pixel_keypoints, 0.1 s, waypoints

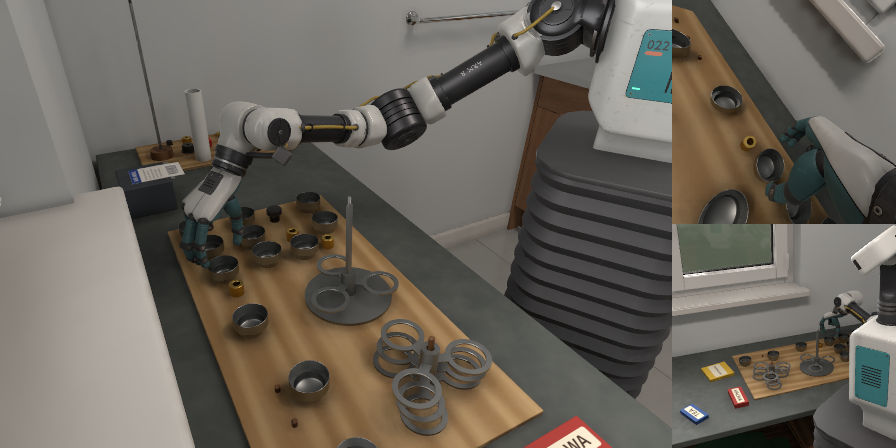R -205 44 826, 0 85 52, -60 42 -68, 65, tips 15 7 124, 23 87 125, 6 86 125, -10 40 66, -21 39 60. Base. Camera 1320, 0 -85 -52

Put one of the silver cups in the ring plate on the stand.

R376471521401542516368574522t500500500i500500500m500500500r500500499l500500499 B500500500
